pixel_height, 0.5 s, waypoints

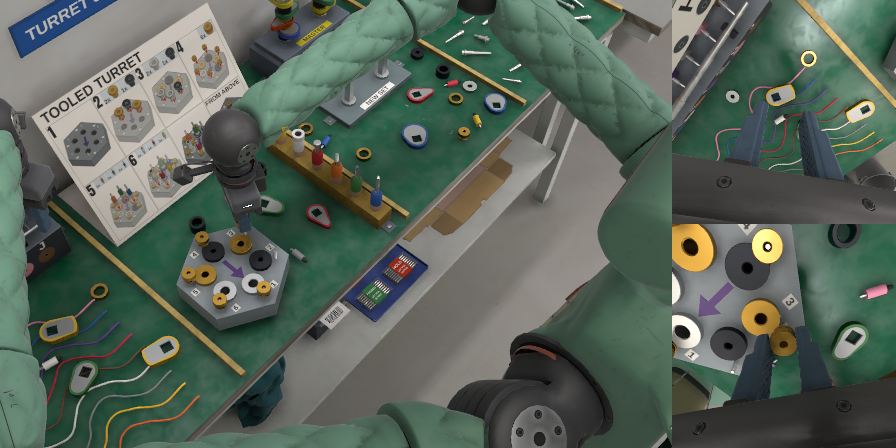R -143 1095 788, 0 100 0, -37 0 93, 22. L -443 966 687, 0 100 0, 97 0 -23, 29. Base. Camera 1198, 1 82 58, 100 -2 0

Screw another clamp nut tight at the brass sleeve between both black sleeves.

R242222089500491500478 L031220232 B500500500
